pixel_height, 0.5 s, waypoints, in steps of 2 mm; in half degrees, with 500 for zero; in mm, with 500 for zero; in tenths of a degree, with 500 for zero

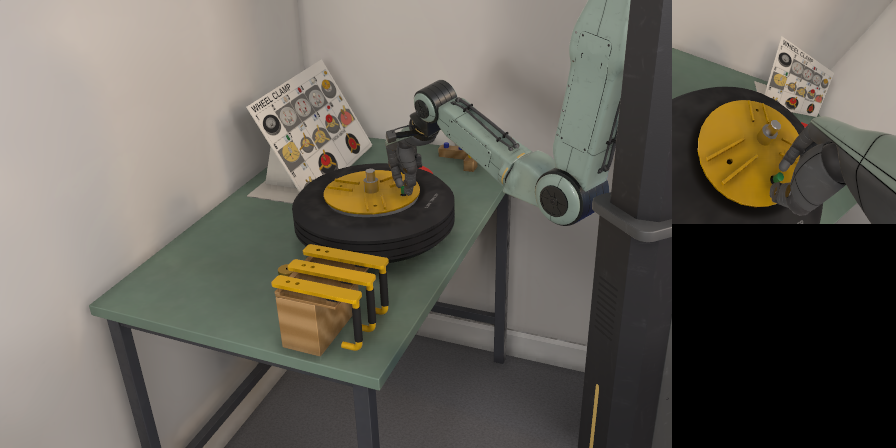R 94 750 1561, 0 100 0, -37 0 93, 10, tips 20 36 148, 21 76 150, 8 54 88, -13 48 80. Base. Camera 1647, -4 47 88, 100 8 0

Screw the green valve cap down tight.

R403175459500500500499t500500500i500500500m500498502r500500500 B500500500
